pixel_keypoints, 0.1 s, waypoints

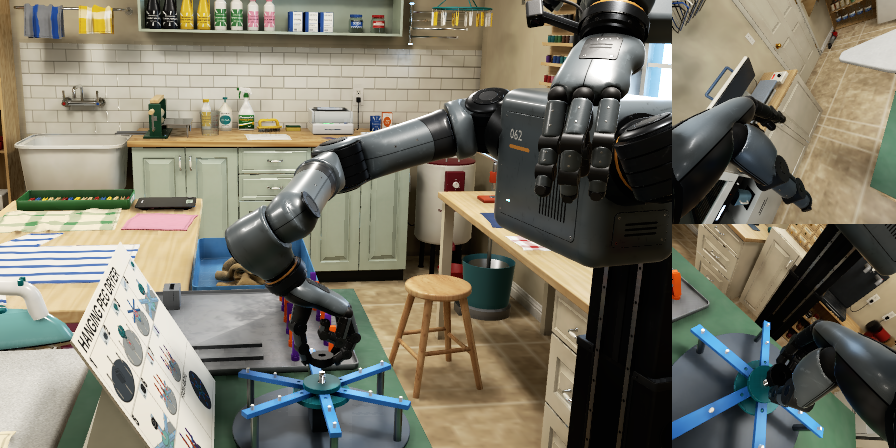R -21 199 1161, -1 97 25, 96 -6 27, 30, tips 17 22 124, 26 69 125, 6 67 125, -14 43 56. L 227 -49 728, -1 97 25, 47 -21 86, 96, tips 17 13 122, 29 -106 123, 6 -107 125, -18 -107 121. Base. Camera 605, 2 -97 -24

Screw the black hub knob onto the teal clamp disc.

R486580502474693503496689499t502518496i499491498m500491497r500500500 L742233502743410502717437502 B500500499
